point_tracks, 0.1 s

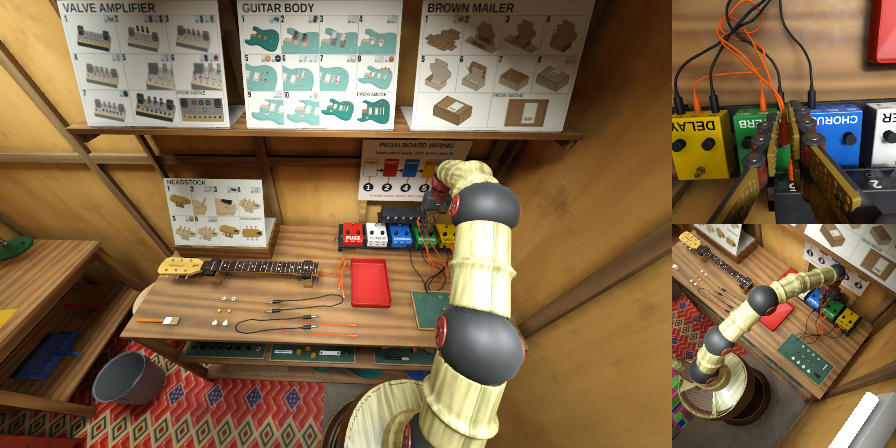R 387 22 984, 1 75 66, -100 -2 3, 9. Base. Camera 901, 0 -70 -71
0: (433.3, 205.7, 0.904)
1: (428.9, 228.2, 0.983)
2: (422.0, 228.1, 0.984)
base: (0.000, 0.000, 0.000)

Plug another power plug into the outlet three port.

0: (421.7, 203.6, 0.921)
1: (417.2, 225.9, 1.000)
2: (412.6, 225.9, 1.000)
base: (0.000, 0.000, 0.001)
